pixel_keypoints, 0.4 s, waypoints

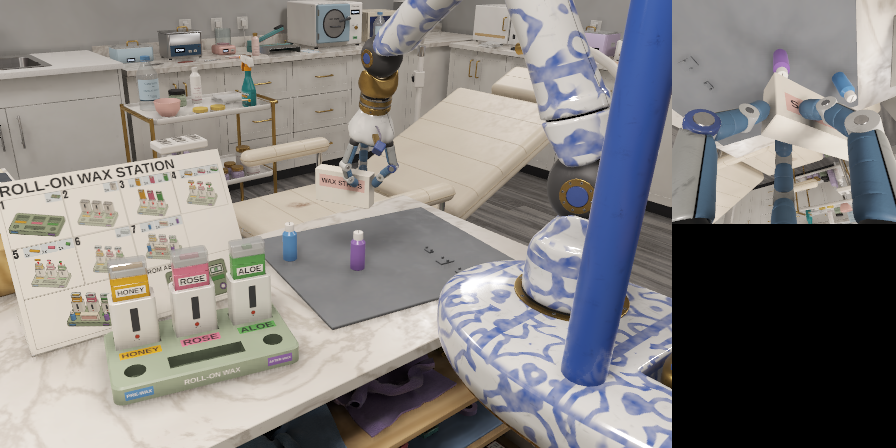R 57 -93 1221, -9 81 58, -91 -31 29, 31, tips 0 -23 145, 21 12 146, -19 11 146. Base. Camera 622, 1 -92 -39

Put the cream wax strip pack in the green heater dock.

R493348390492443398473437386t500510496i484493492m516493492 B500500500
